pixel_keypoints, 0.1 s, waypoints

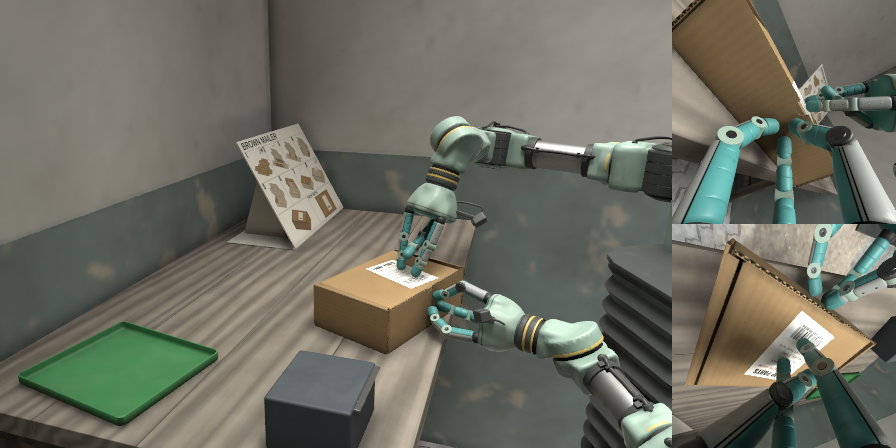R 145 71 1041, -33 94 5, -55 -15 -82, 34, tips 0 34 130, 19 16 157, -15 8 156. L 184 144 981, -76 -19 62, 0 -96 -29, 14, tips 0 15 147, 13 -7 146, -13 -7 147. Base. Camera 1286, 0 -96 -29

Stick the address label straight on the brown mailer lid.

R603470491590563495575559490t500500500i504495499m501500500 L666648499602604499602635501t500500500i500500500m499500500 B500500501
